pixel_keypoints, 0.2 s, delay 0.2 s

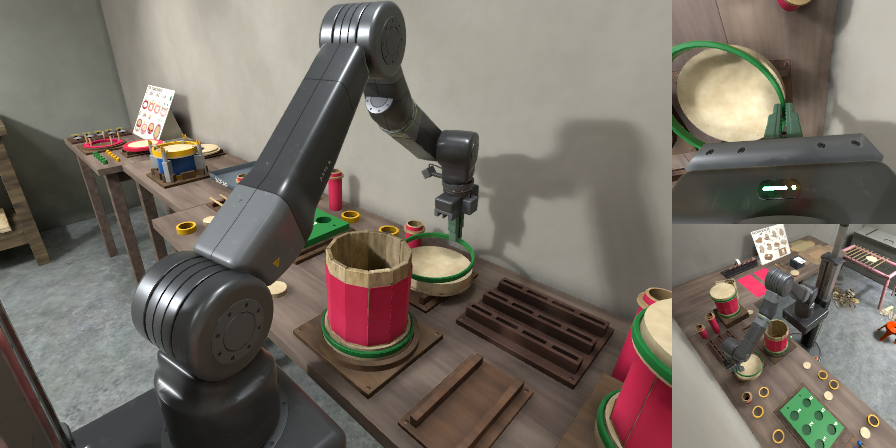R 294 26 957, 12 85 52, 74 -42 52, 5. Base. Camera 1401, -2 -90 -44

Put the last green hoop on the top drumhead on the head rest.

R618455502617519508622513504 B500500500
